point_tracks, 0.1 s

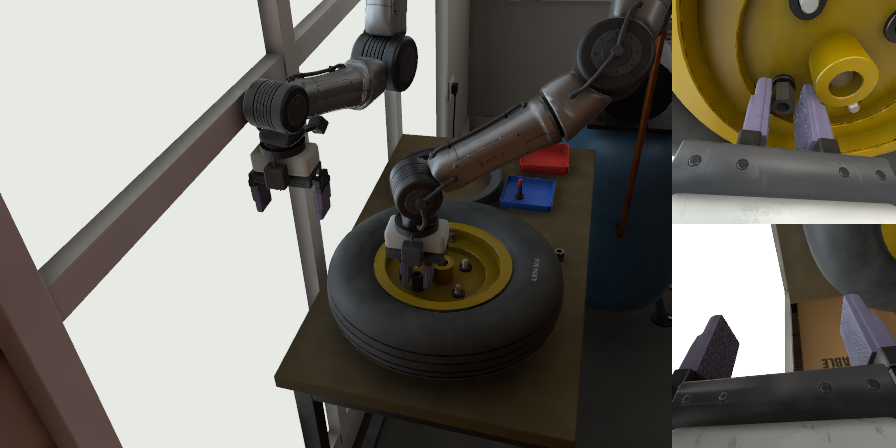R -70 -33 1053, 10 80 59, 94 12 -32, 94. L 138 85 1092, 10 81 58, 95 10 -30, 24. Camera 837, -10 -80 -59
0: (281.0, 137.1, 0.983)
1: (260.1, 198.6, 1.072)
2: (324.8, 206.5, 1.035)
10: (415.5, 215.7, 1.022)
11: (430.1, 275.4, 1.085)
12: (404.4, 272.2, 1.098)

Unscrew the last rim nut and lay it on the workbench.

0: (280.9, 137.0, 0.983)
1: (260.0, 198.5, 1.071)
2: (324.7, 206.4, 1.035)
10: (414.2, 215.0, 1.022)
11: (425.7, 278.8, 1.078)
12: (406.2, 267.5, 1.106)
